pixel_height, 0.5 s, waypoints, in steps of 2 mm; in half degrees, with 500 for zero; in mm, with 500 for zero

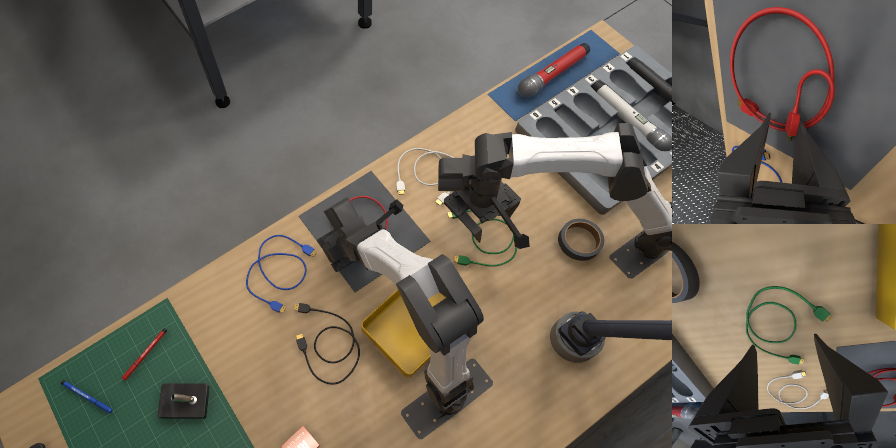R 292 1140 526, 9 100 2, -82 8 -57, 75. L -10 1219 551, -27 89 37, 48 45 -75, 34. Camera 2045, -4 90 43, 100 4 0

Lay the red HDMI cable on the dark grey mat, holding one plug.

R491228452 L358241432496494498500
